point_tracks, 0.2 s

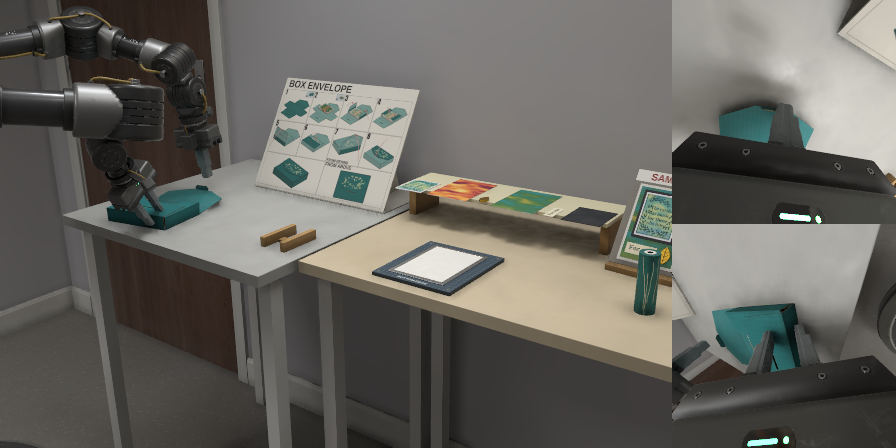R -412 -23 1771, 29 63 72, -39 77 -51, 30. L -326 -131 1989, 17 90 40, 87 5 -50, 0. Base. Camera 576, -3 -94 -33
0: (125.9, 176.9, 1.685)
1: (157.5, 204.2, 1.784)
2: (146.1, 221.2, 1.759)
10: (194.3, 126.1, 1.942)
11: (208.9, 171.4, 1.984)
12: (202.7, 171.2, 1.994)
base: (0.000, 0.000, 0.000)

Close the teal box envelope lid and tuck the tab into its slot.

0: (126.3, 177.2, 1.686)
1: (157.8, 204.6, 1.785)
2: (146.4, 221.5, 1.759)
10: (201.3, 132.7, 1.969)
11: (211.7, 179.6, 1.994)
12: (205.2, 179.6, 2.004)
